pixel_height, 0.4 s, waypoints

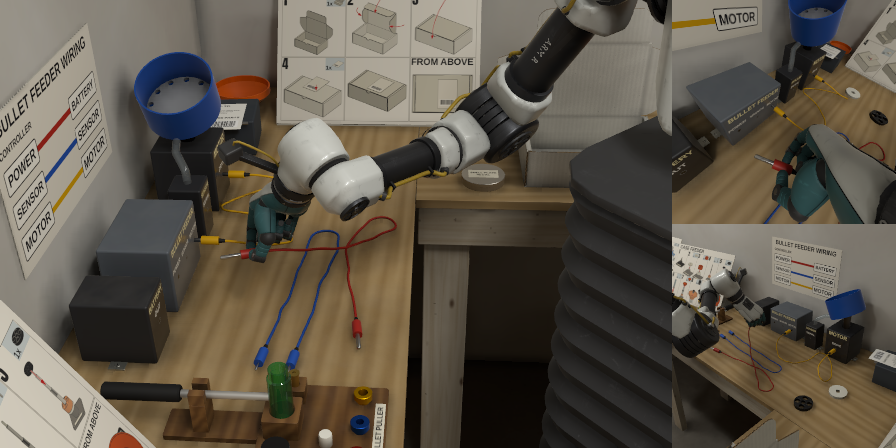R -149 721 1057, -30 91 -27, -24 21 95, 2, tips 18 34 106, 18 57 108, 7 45 63, -10 43 56, -22 42 51. Base. Camera 809, -2 53 85, 100 4 0

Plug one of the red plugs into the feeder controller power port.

R233273060496525498498t500504498i501495498m500500501r500500500l500500500
